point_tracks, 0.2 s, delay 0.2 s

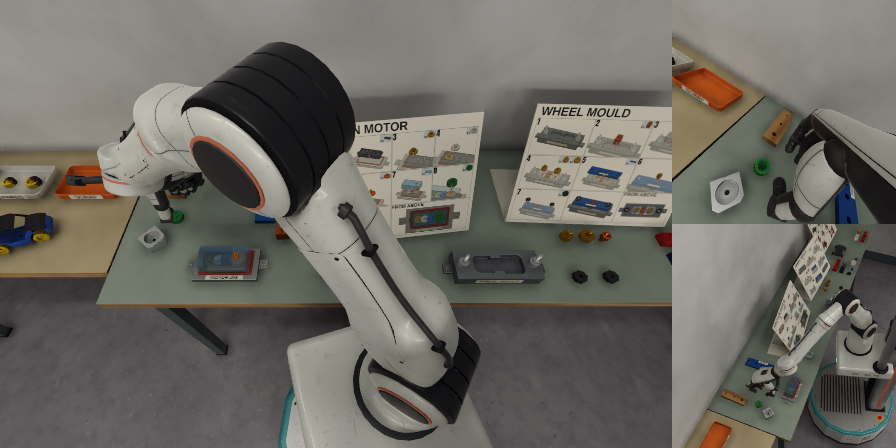R -403 -53 822, -15 58 80, -7 -82 57, 30, tips 22 31 157, 23 103 159, 9 62 106, -14 57 94, -30 56 85. Camera 1523, 0 -55 -83
0: (159.7, 167.4, 0.726)
1: (170.8, 209.7, 0.808)
2: (175.0, 194.0, 0.836)
3: (0.022, 0.031, 0.157)
4: (0.023, 0.103, 0.159)
5: (0.009, 0.062, 0.106)
6: (-0.014, 0.057, 0.094)
7: (-0.030, 0.056, 0.085)

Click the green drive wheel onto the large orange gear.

0: (151.0, 171.9, 0.729)
1: (172.9, 210.5, 0.821)
2: (171.1, 194.7, 0.844)
3: (0.023, 0.030, 0.157)
6: (-0.014, 0.057, 0.095)
7: (-0.030, 0.055, 0.085)
